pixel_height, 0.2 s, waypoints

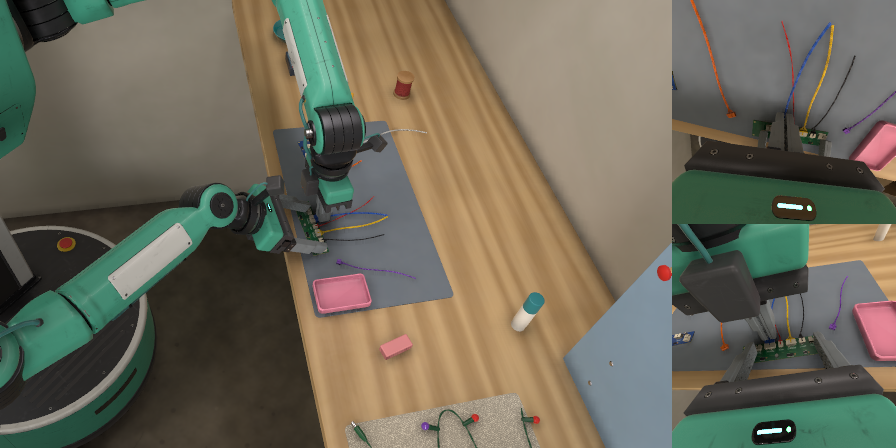R 42 854 647, 80 54 28, 33 0 -94, 85. L 65 854 680, -1 100 0, 34 0 -94, 2. Camera 870, 8 79 61, 99 -10 0

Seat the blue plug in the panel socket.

R309229007500500502500 L320213016500500501504
